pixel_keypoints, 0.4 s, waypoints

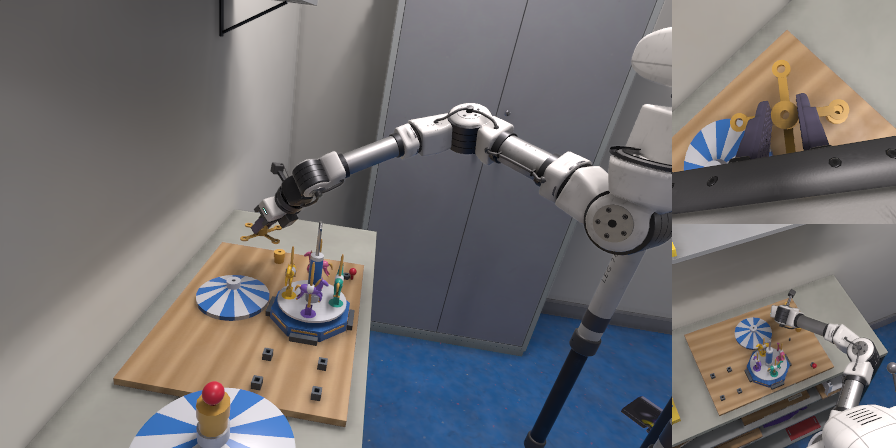R -184 5 1045, -59 46 67, 62 -27 73, 26. Base. Camera 611, 12 -90 -42

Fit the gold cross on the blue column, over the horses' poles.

R499417424458469400464461404 B500500500
